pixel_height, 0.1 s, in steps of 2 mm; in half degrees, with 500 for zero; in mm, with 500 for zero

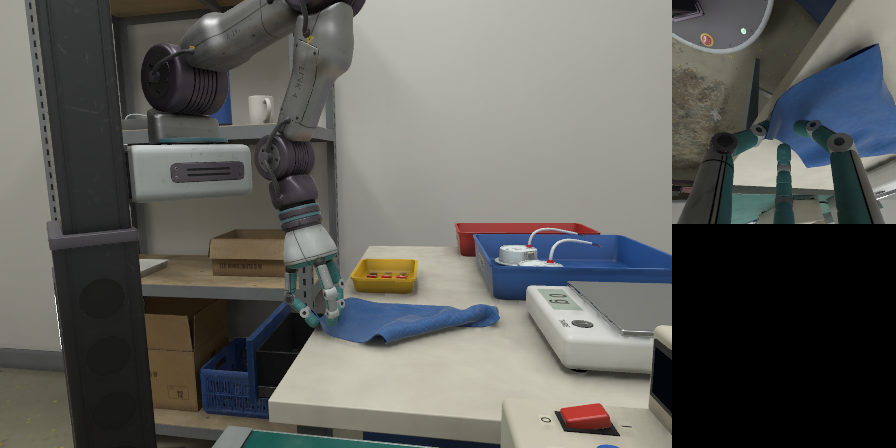R -20 215 596, 22 96 -16, 96 -24 -12, 23, tips 0 -18 123, 16 9 123, -16 9 123. Camera 987, 0 14 99, 100 3 0

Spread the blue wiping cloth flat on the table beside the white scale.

R324314386501497503491t500505500i495497500m505497500
